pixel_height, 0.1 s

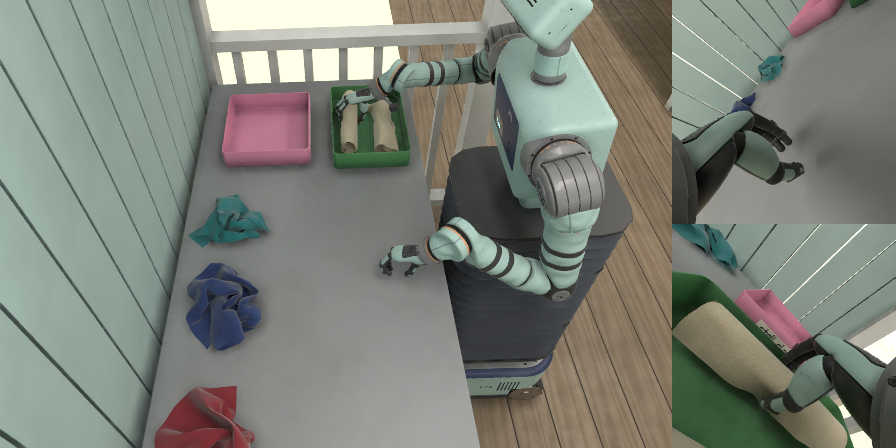R 18 1013 1269, -29 96 1, -96 -29 3, 41, tips 13 9 105, 17 62 105, 3 63 106. L 128 1030 724, -8 100 2, 97 9 -24, 27, tips 13 -20 104, 18 -59 106, 3 -60 105. Base. Camera 1067, -1 76 65, 100 2 0

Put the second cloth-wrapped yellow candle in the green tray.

R348120045500500502485t502525496i501487498m500493498 L398270038500500500501i500500500m500500500 B500500500
